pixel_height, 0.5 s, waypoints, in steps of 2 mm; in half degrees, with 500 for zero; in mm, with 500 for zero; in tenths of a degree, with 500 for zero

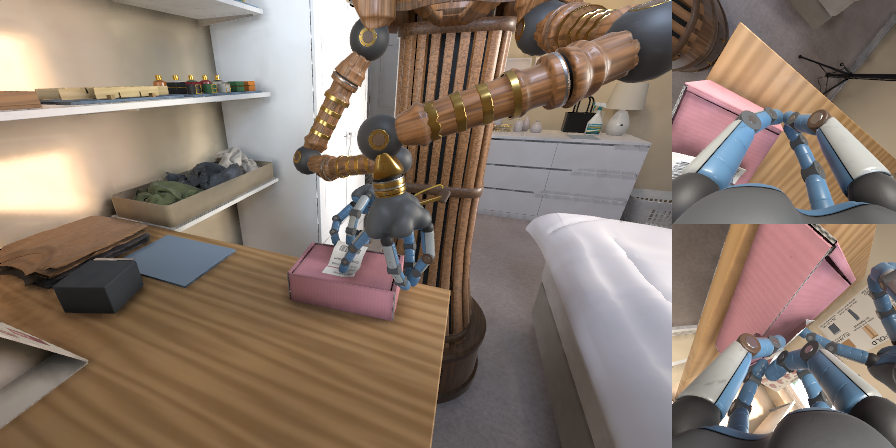R 42 371 675, -45 57 -68, -32 -82 -47, 16, tips 0 -10 179, -21 0 142, -1 25 177, -50 0 179. L 140 368 527, 22 97 -13, 85 -26 -46, 135, tips 0 10 179, 13 -1 181, -1 -145 157, -13 0 181. Base. Camera 1235, 0 42 91, 100 1 0

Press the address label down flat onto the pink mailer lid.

R353244431502500499503t500496500i501500500m500500500r500500500 L409283426493498485485t500499500i497500499m500511508r503500498 B500500500
